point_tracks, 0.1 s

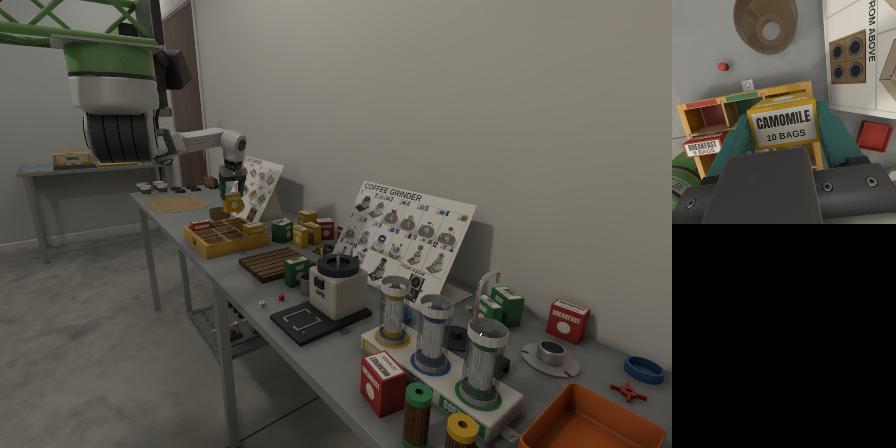R -426 -120 1449, -20 83 52, 79 -18 59, 65. Base. Camera 483, 1 -95 -30
0: (232.1, 166.5, 1.387)
1: (220.4, 194.8, 1.424)
2: (240.5, 192.2, 1.474)
base: (0.000, 0.000, 0.000)

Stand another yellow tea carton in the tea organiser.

0: (233.0, 174.3, 1.397)
1: (221.7, 202.1, 1.434)
2: (240.9, 199.4, 1.483)
